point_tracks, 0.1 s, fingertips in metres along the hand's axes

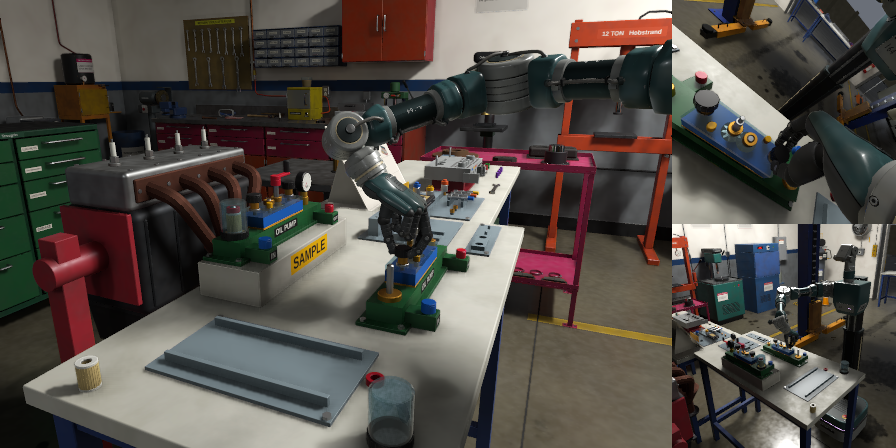R 119 43 861, 1 96 28, 94 9 -34, 19, tips 17 28 124, 25 63 125, 5 62 125, -10 42 56, -22 41 51. Base. Camera 392, -1 -96 -28
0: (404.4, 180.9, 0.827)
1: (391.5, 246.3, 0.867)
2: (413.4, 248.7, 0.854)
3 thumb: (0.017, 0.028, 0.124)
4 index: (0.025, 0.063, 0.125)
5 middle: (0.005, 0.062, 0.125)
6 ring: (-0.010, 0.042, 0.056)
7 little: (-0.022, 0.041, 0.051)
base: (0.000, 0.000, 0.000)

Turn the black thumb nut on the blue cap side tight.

0: (404.8, 180.6, 0.826)
1: (396.2, 246.2, 0.866)
2: (409.2, 248.4, 0.854)
3 thumb: (0.019, 0.057, 0.113)
4 index: (0.021, 0.047, 0.119)
5 middle: (0.006, 0.051, 0.119)
6 ring: (-0.010, 0.042, 0.057)
7 little: (-0.021, 0.041, 0.051)
base: (0.000, 0.000, 0.001)
